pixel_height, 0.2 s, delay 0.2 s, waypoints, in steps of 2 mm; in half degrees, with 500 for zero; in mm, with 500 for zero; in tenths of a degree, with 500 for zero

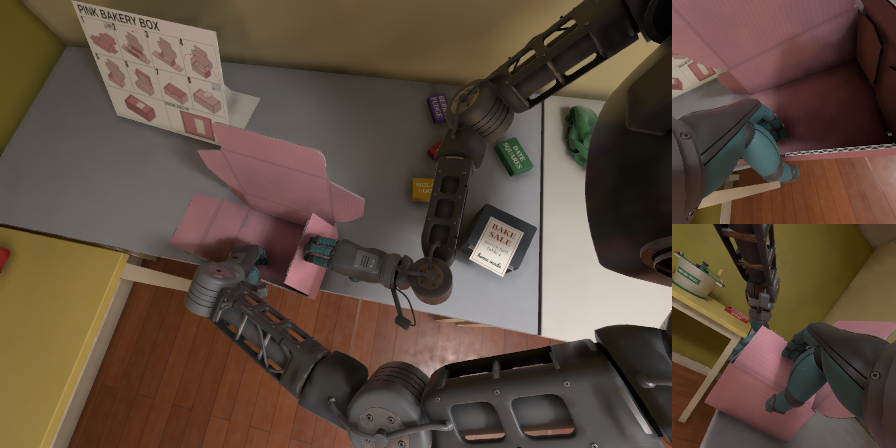R -77 644 127, -58 79 20, -75 -61 27, 73, tips 15 2 125, 21 89 126, 4 92 125, -12 93 122. L -250 742 125, 4 98 -21, 6 -21 -98, 49, tips 15 -14 124, 21 -76 125, 4 -79 124, -12 -74 122. Base. Camera 1545, -8 95 31, 100 9 0

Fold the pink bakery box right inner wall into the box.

R315260440502500504503t500499500i500503500m500502500r500500500 L263274396496500500500t500499500i500498501m500500501r500500500 B500500499
